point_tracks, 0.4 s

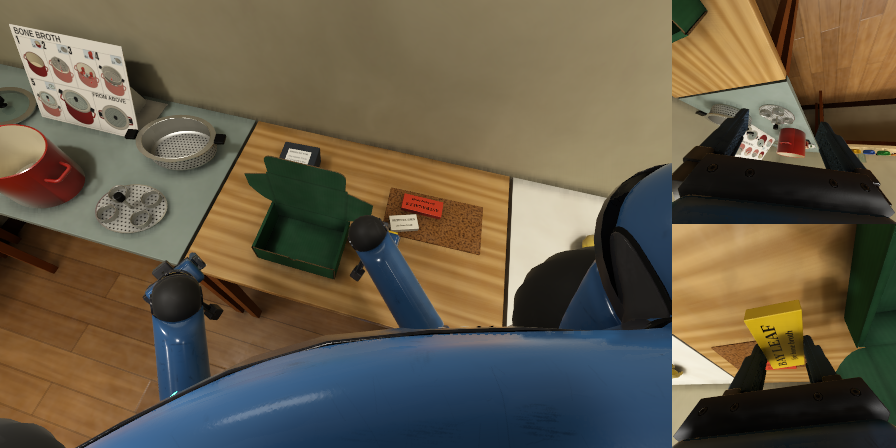R 124 54 843, 28 15 95, -91 -26 31, 51. L -358 112 716, -46 -4 89, -70 63 -33, 94. Base. Camera 895, 0 -46 -89
0: (374.8, 238.6, 0.729)
1: (395.3, 247.3, 0.832)
2: (369.2, 239.7, 0.854)
10: (175.2, 284.9, 0.609)
11: (151.6, 291.3, 0.697)
12: (195.8, 256.2, 0.735)
base: (0.000, 0.000, 0.000)

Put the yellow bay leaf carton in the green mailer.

0: (331.7, 236.2, 0.720)
1: (355.0, 242.5, 0.828)
2: (329.9, 235.7, 0.844)
10: (175.1, 284.7, 0.610)
11: (151.6, 291.2, 0.697)
12: (195.7, 256.1, 0.735)
